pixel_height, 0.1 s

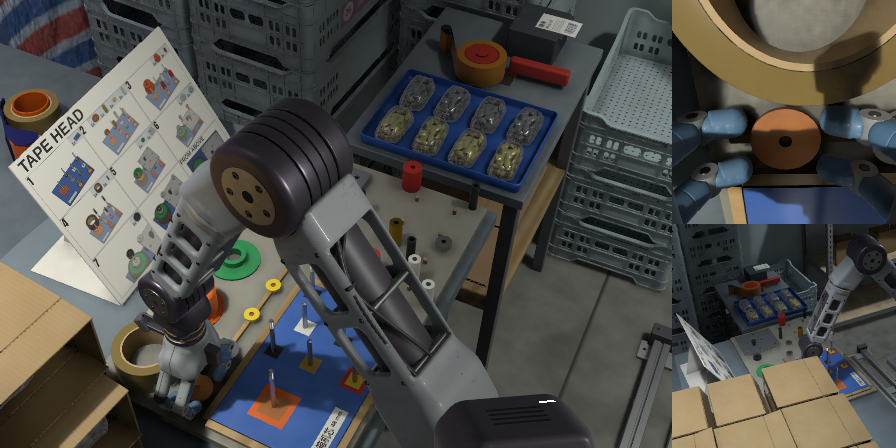R -217 1144 748, 0 100 0, 46 0 89, 44, tips 18 -30 131, 18 30 130, -18 30 130, -18 -30 130. Base. Camera 1169, 0 72 69, 100 0 0

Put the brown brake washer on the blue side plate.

R197391019500500500501t500499500i500500501m500500501r500500501 B500500500
